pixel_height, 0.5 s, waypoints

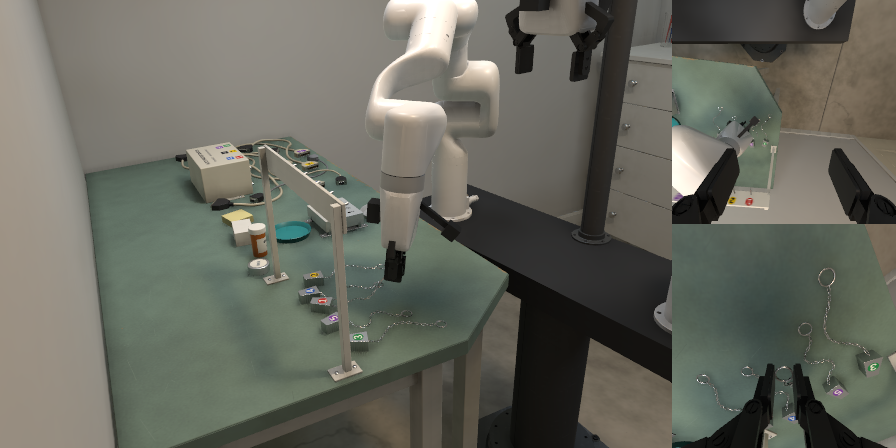R 75 490 885, -10 99 -5, -29 -8 -95, 19. L 301 145 822, 0 100 0, 52 0 -86, 89. Camera 569, -3 41 91, 100 7 0

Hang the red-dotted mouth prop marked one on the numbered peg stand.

R357220173475559521496 L550067424
